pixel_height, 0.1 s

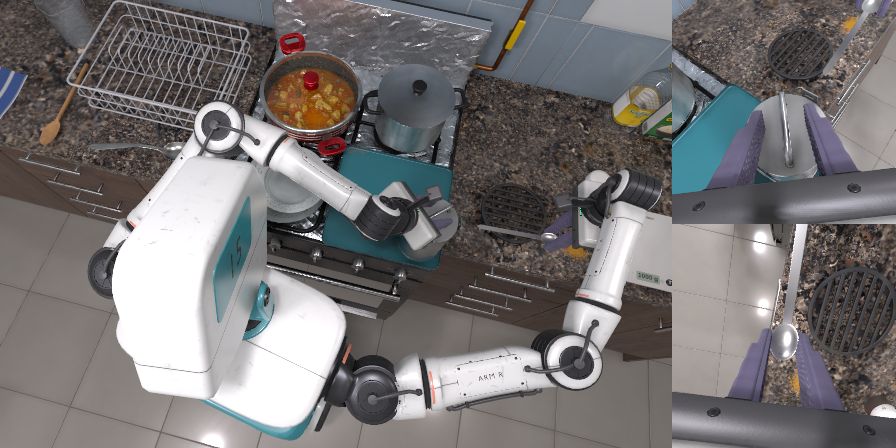R 512 882 318, -2 100 2, 18 -2 98, 27. L 253 846 363, 62 71 35, 49 0 -87, 45. Base. Camera 1093, 3 93 37, 100 -4 0

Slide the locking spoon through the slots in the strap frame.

R551238212500500500473 L432210272500500500500
